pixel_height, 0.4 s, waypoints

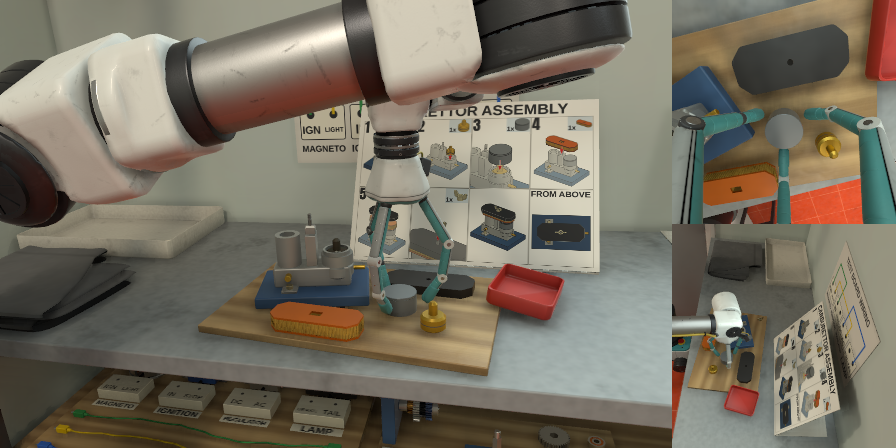R 72 337 701, 0 100 0, 45 0 -89, 61, tips 0 -37 199, 32 19 199, -32 18 199. Base. Camera 370, -2 31 95, 100 6 0

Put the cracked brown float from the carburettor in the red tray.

R387251096500500500493t500504500i496497500m504498500 B500500500
